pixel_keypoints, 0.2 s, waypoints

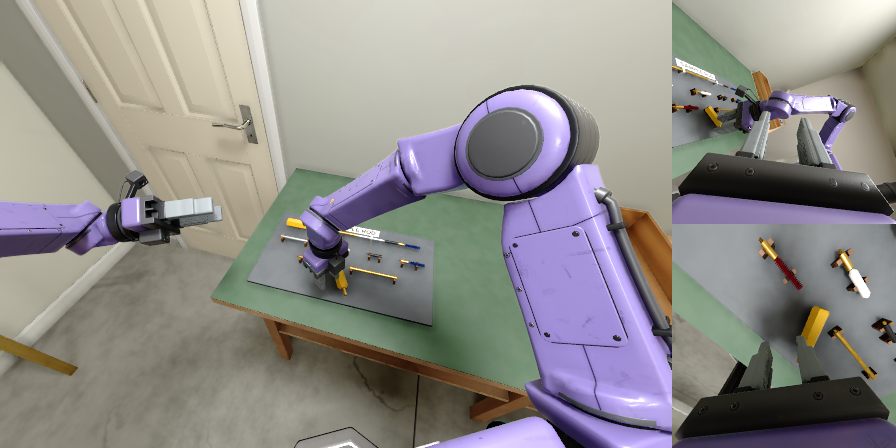R -21 134 667, 0 68 73, 74 -49 46, 35. L -228 -25 491, 98 -15 15, 11 -24 -97, 39. Base. Head -12 47. Camera 639, 0 -68 -73

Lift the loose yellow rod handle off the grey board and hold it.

R489534500482589500499569500 L304493501369471501380485501 B500500500
